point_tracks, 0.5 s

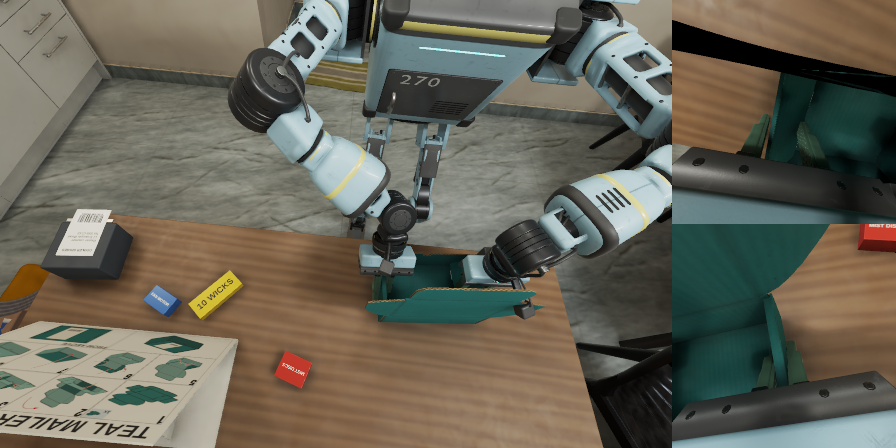R 99 161 688, -6 89 46, -100 -4 -6, 10. L 301 140 680, -5 49 87, -100 -5 -3, 39. Base. Camera 1497, 4 -48 -87
0: (386.6, 249.6, 0.633)
1: (385.7, 295.0, 0.688)
2: (372.5, 294.6, 0.687)
10: (497.9, 266.0, 0.576)
11: (457.1, 285.2, 0.679)
12: (483.4, 286.3, 0.681)
base: (0.000, 0.000, 0.000)

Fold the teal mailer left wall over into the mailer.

0: (386.3, 251.0, 0.639)
1: (384.7, 296.4, 0.693)
2: (372.0, 295.9, 0.692)
10: (484.7, 257.5, 0.613)
11: (460.2, 291.8, 0.697)
12: (481.3, 291.9, 0.693)
